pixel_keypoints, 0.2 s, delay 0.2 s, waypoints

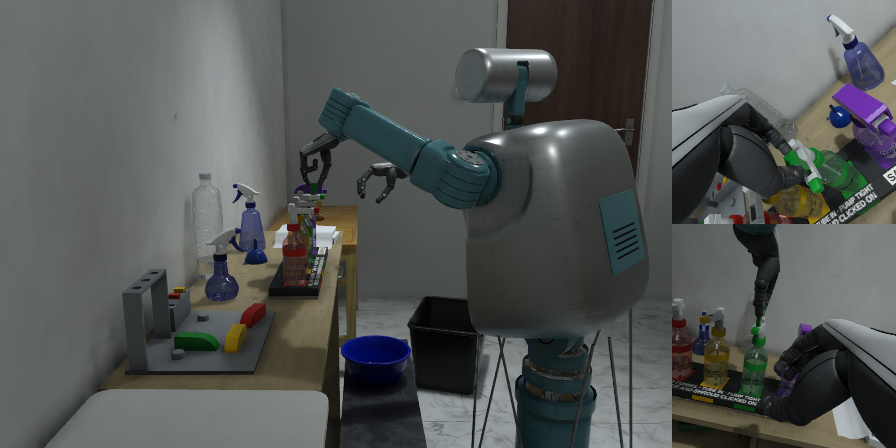R 101 -80 1675, -41 86 -31, -91 -38 16, 32, tips 15 24 124, 21 70 125, 4 71 125. L -59 -116 1609, -3 98 19, 100 4 -6, 7, tips 16 -32 124, 16 -63 125, 6 -45 63. Base. Camera 1225, -2 -98 -21

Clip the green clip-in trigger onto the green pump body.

R550405499542462500526452500t500500500i500500500m500500500 L478381502481447503474446503t501490497i502511496m500500500 B500500500
